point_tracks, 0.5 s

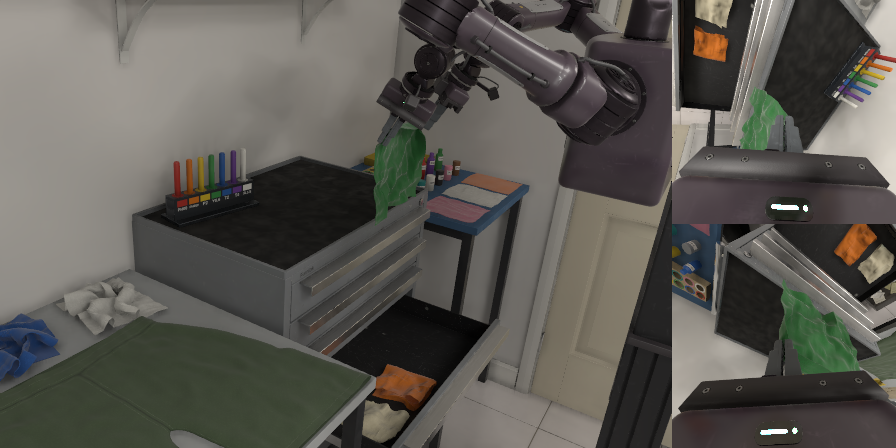R 223 -246 1496, -52 70 49, 4 59 -80, 2. L 106 -185 1327, -42 66 63, -85 -53 0, 2. Base. Camera 1545, 7 -92 -39
0: (456.9, 82.3, 1.437)
1: (425.8, 120.1, 1.505)
2: (427.3, 124.4, 1.487)
10: (411.5, 93.5, 1.252)
11: (379.7, 134.6, 1.327)
12: (388.3, 140.0, 1.327)
base: (0.000, 0.000, 0.000)

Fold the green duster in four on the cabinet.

0: (448.4, 102.6, 1.454)
1: (420.2, 141.4, 1.519)
2: (421.6, 145.1, 1.503)
10: (399.5, 109.3, 1.271)
11: (372.1, 152.1, 1.344)
12: (380.1, 156.5, 1.343)
